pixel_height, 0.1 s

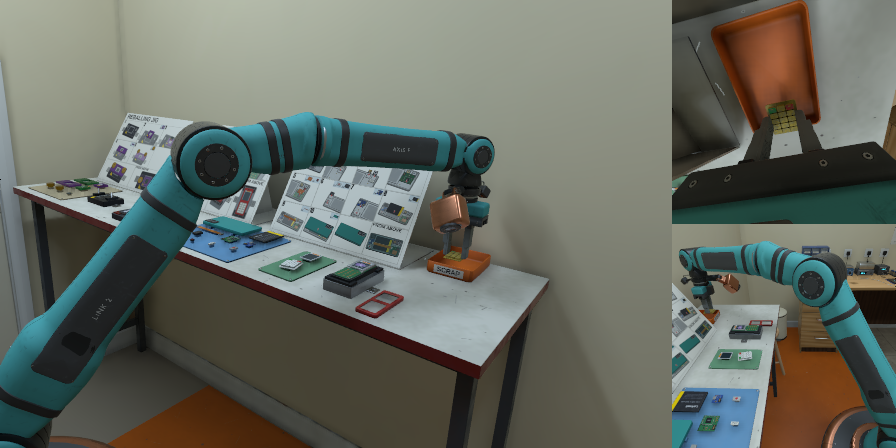R 296 334 1004, 0 100 0, 83 0 -56, 32. Base. Camera 392, 2 27 96, 100 -6 0

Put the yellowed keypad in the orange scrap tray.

R456252053500500500494 B500500500
